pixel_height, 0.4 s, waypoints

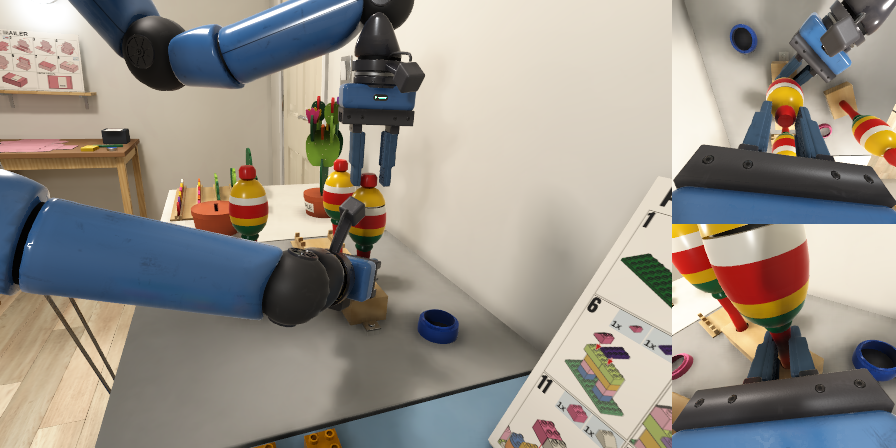R 52 260 527, 40 31 86, 91 0 -42, 18. L 54 116 526, 0 100 0, -99 -1 -12, 32. Base. Camera 339, 1 34 94, 100 -4 0

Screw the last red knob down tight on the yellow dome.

R362265079500500500482 L369175223500426499468
